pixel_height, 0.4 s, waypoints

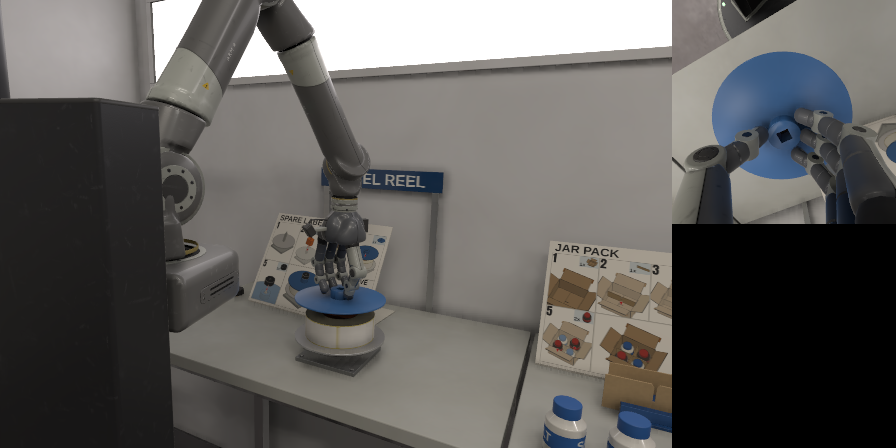R 17 311 981, -2 100 2, -54 -3 84, 41, tips 0 -33 175, 30 22 177, 0 32 179, -30 22 177. Base. Camera 484, 0 17 99, 100 -2 0

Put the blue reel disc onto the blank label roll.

R340294149501500501485t500508497i500499500m500486497r500499500 B500500500
